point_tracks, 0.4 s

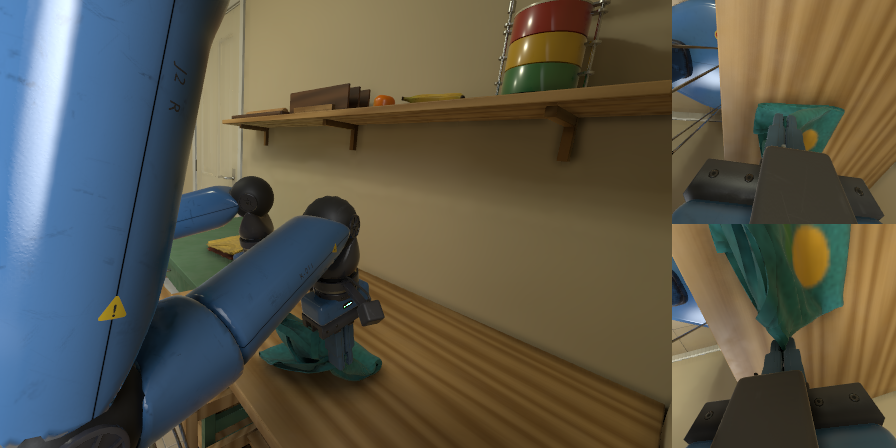R 7 209 496, 7 94 34, 75 -27 60, 7. L -131 163 626, 8 94 33, 75 -27 60, 5. Base. Camera 397, 8 -98 -21
0: (334.6, 289.2, 0.456)
1: (333.3, 359.5, 0.488)
2: (345.9, 350.6, 0.504)
10: (260.3, 249.9, 0.587)
11: (275.1, 301.8, 0.634)
12: (264.1, 307.3, 0.619)
base: (0.000, 0.000, 0.000)

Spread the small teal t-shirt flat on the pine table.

0: (347.6, 267.9, 0.468)
1: (348.4, 336.4, 0.503)
2: (359.1, 328.7, 0.518)
10: (273.3, 234.0, 0.600)
11: (289.1, 284.6, 0.651)
12: (278.2, 290.2, 0.635)
